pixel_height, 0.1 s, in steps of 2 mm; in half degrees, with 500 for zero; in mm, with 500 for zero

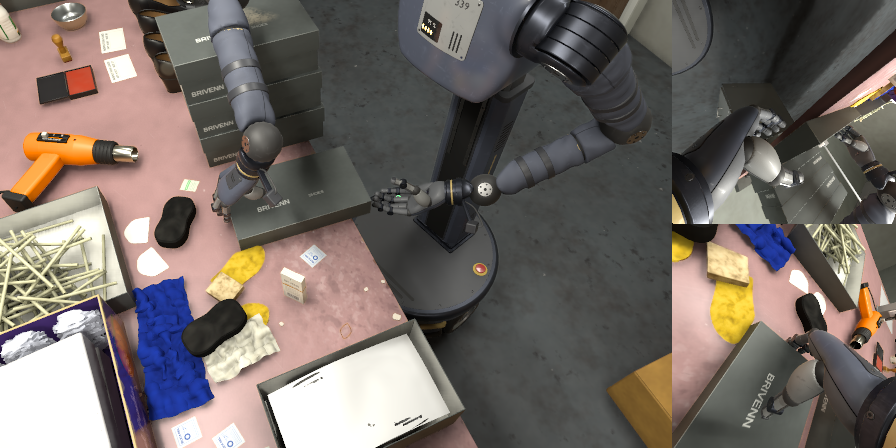R -183 867 641, 20 94 28, -93 27 -27, 96, tips 15 -12 123, 21 106 124, 4 106 125, -13 107 122, -28 104 102. L 123 895 703, -92 -38 10, 37 -93 -4, 78, tips 15 0 124, 21 -93 125, 4 -93 125, -12 -94 122, -28 -94 107. Camera 1678, 1 82 57, 100 -1 0

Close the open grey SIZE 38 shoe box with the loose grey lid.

R252205405500500500500t500500500i500499500m500500500 L386192392500500500499t500500500m500501500r500500500l500499500
